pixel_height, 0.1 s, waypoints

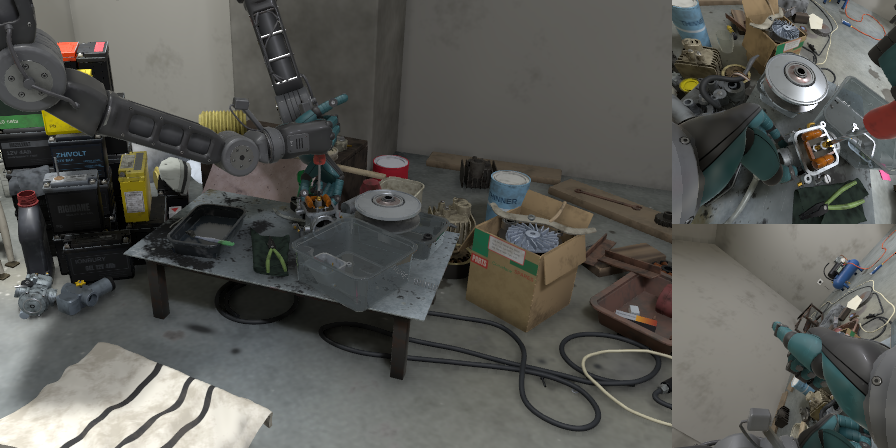R -5 396 1212, 37 -1 93, 93 -5 -37, 0, tips 67 94 80, 22 42 66, 5 43 66, -11 39 62. L -30 580 1189, -25 66 -71, -88 -46 -11, 17, tips 15 -22 124, 15 -65 124, 6 -43 67, -10 -40 59. Base. Camera 639, 1 46 89, 100 -2 0

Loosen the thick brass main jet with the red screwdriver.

R326122231504500501500t497502500i500502496m500503496r500502496 L315206058500500500485t501482496i501511497m500499496r500498497 B500500500
